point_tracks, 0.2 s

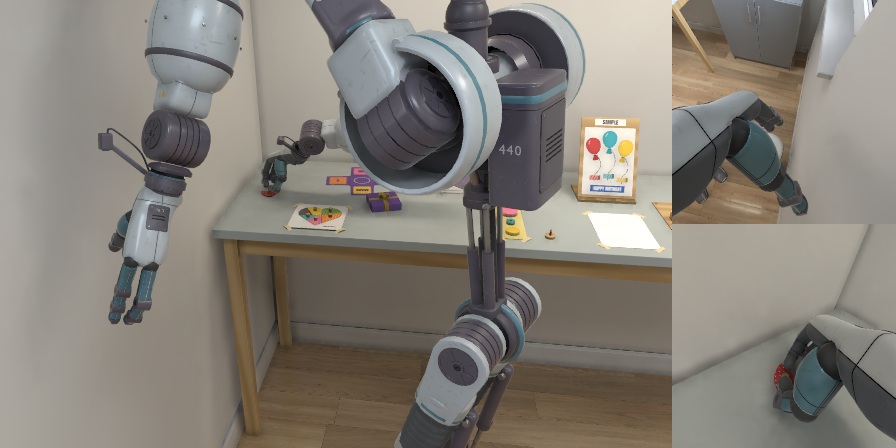R -220 -112 1927, -36 90 23, -45 -39 80, 6, tips 24 39 133, 27 77 135, 9 54 93. L -359 89 979, -55 62 56, -28 -76 58, 119, tips 21 14 152, 30 -130 154, 6 -130 154. Base. Camera 788, -2 -89 -45
0: (280.1, 154.5, 1.899)
1: (269.0, 190.1, 1.917)
2: (266.1, 187.3, 1.938)
3: (0.024, 0.039, 0.133)
4: (0.027, 0.077, 0.135)
5: (0.009, 0.054, 0.093)
10: (144.9, 232.3, 0.912)
11: (115.4, 244.0, 1.019)
12: (120.8, 312.7, 0.938)
13: (0.021, 0.014, 0.152)
14: (0.030, -0.130, 0.154)
15: (0.006, -0.130, 0.154)
base: (0.000, 0.000, 0.000)

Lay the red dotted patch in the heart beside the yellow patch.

0: (280.4, 158.0, 1.904)
1: (269.2, 193.5, 1.922)
2: (266.4, 190.7, 1.943)
3: (0.025, 0.039, 0.133)
5: (0.008, 0.054, 0.093)
10: (145.2, 231.9, 0.912)
11: (115.6, 243.4, 1.019)
12: (121.0, 312.2, 0.938)
